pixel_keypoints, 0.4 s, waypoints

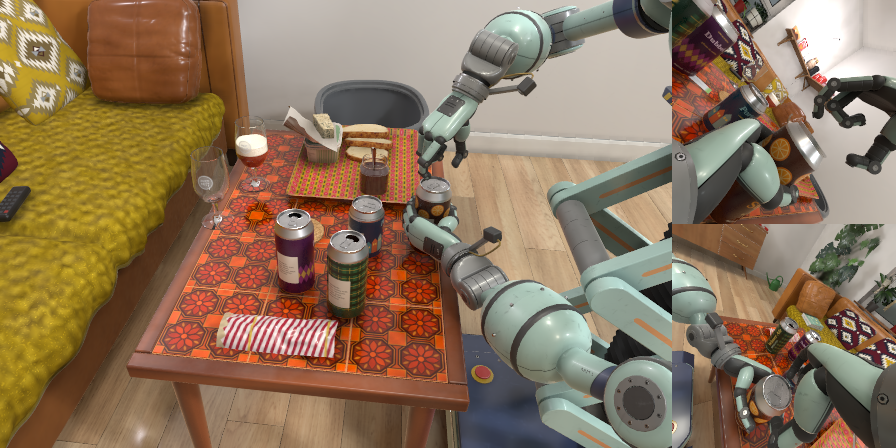R 191 -95 918, -1 79 61, -80 36 -48, 38, tips 15 10 113, 15 83 114, 6 43 74, -10 40 66. L 189 -38 978, 26 -58 77, 96 16 -21, 34, tips 16 -22 123, 21 -77 125, 4 -66 125, -13 -73 121. Camera 641, 1 -80 -60

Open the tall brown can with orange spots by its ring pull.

R613337504t500500500i500500500m500500500r500500500 L588525500606471502586467499t501488498i500507500m500506498r500503499
